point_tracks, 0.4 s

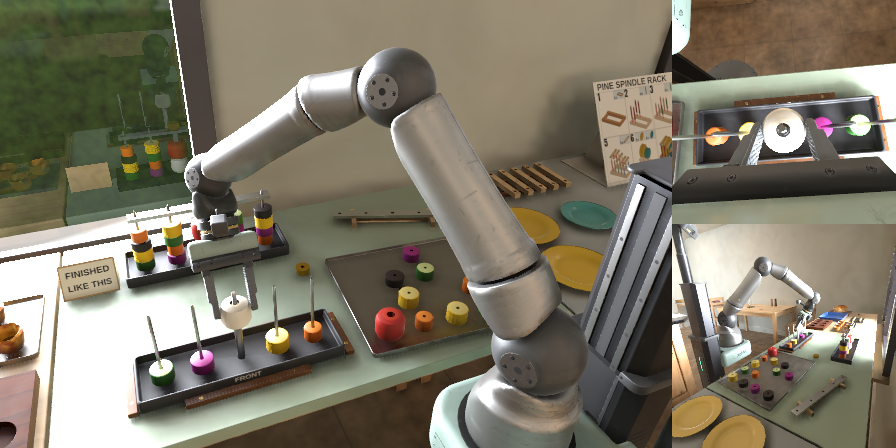R -170 140 882, 18 98 7, -93 19 -31, 52. Base. Camera 718, 1 -85 -53
0: (220.1, 236.2, 0.874)
1: (254.8, 301.0, 0.893)
2: (212.6, 311.2, 0.871)
base: (0.000, 0.000, 0.000)

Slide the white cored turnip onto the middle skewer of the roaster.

0: (224.3, 267.8, 0.909)
1: (256.9, 329.6, 0.928)
2: (217.7, 339.8, 0.906)
